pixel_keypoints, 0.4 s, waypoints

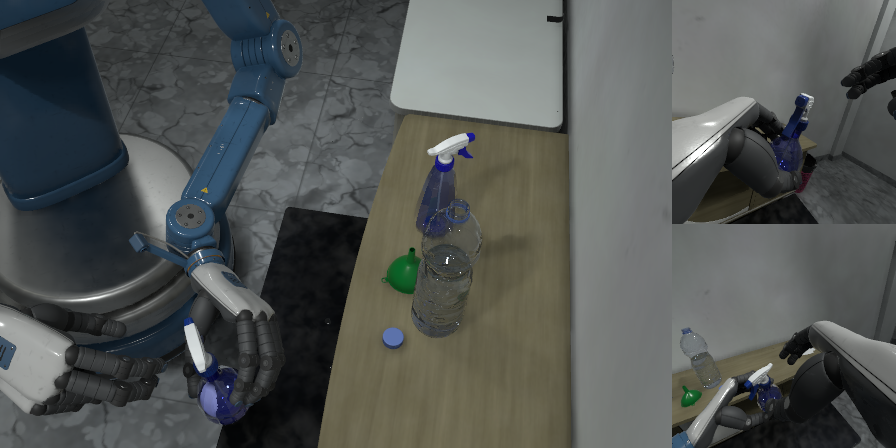R -273 167 991, 66 16 74, 62 45 -65, 84, tips 21 16 177, 34 121 178, 9 120 178, -14 58 93, -30 56 84. L -173 246 1114, -11 98 -17, -85 0 53, 66, tips 22 -22 177, 30 -107 178, 5 -110 178, -18 -105 172, -39 -106 155. Camera 1151, 0 -61 -79

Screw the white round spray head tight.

R224721551302654525325753538t500498500i500499500m500499500r500500500l500500500 L381624507354742493396745514t500460491i499521496m501514496r501506499l500499500
